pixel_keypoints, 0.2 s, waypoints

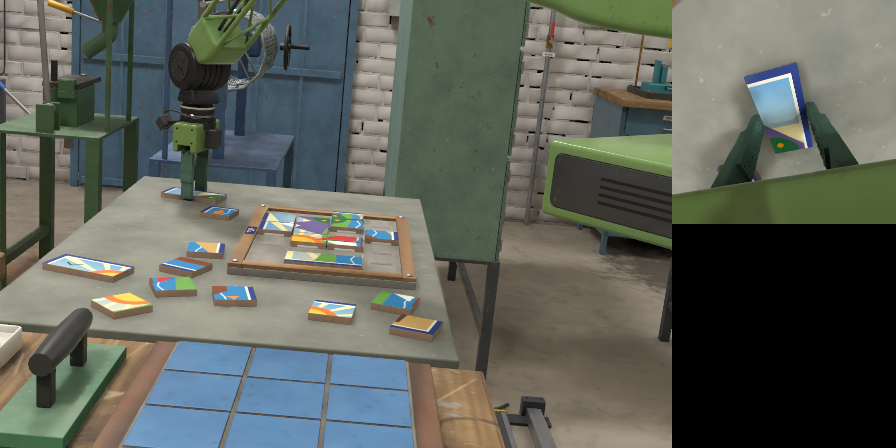R -271 -58 1819, -8 97 23, 27 -21 94, 54. Base. Camera 391, 8 -97 -24

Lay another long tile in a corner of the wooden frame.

R362345496352442499366433494 B500500500
